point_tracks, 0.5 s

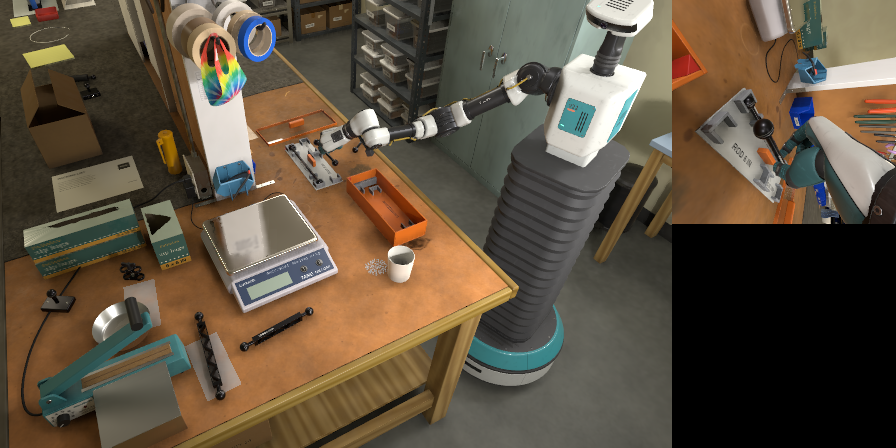R -37 -271 1778, -28 18 94, -89 32 -33, 0, tips 15 37 124, 16 58 125, 6 44 67, -10 41 59, -22 40 53. Base. Camera 1120, 0 -72 -69
0: (334.1, 139.8, 1.665)
1: (327.5, 150.2, 1.781)
2: (322.7, 151.6, 1.775)
3: (0.015, 0.037, 0.124)
4: (0.016, 0.058, 0.125)
5: (0.006, 0.044, 0.067)
6: (-0.010, 0.041, 0.059)
7: (-0.022, 0.040, 0.053)
base: (0.000, 0.000, 0.000)

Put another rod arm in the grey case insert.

0: (334.0, 149.5, 1.699)
1: (327.7, 159.1, 1.815)
2: (323.0, 160.5, 1.809)
3: (0.015, 0.043, 0.123)
4: (0.016, 0.053, 0.124)
6: (-0.010, 0.042, 0.059)
